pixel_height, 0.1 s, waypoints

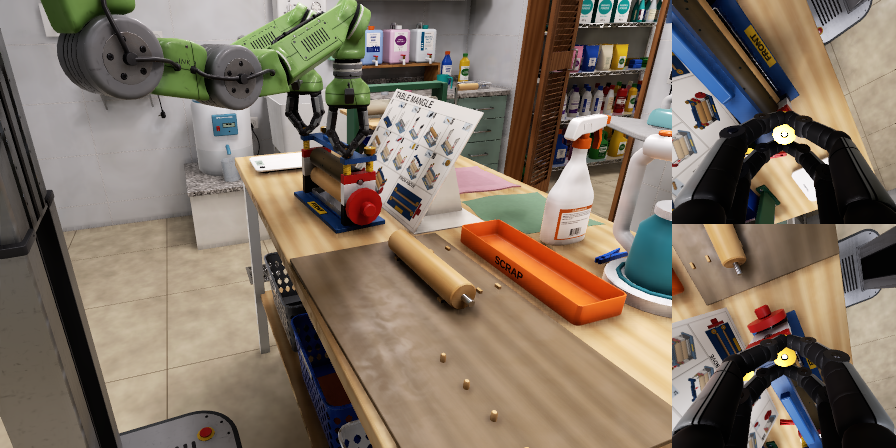R 22 250 970, 0 100 0, -100 0 -4, 0, tips 19 -2 146, 18 8 147, -18 5 146, -18 -6 146. L -82 252 1197, 0 100 0, -98 0 22, 0, tips 19 7 146, 18 -5 146, -18 -6 147, -18 4 147. Base. Camera 443, -1 40 91, 100 1 0

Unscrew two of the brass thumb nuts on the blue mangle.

R347148193500444500500t499509495i500483492m500486493r500515493 L305127191500445500501t500490495i500513493m500515492r500485492 B500500500
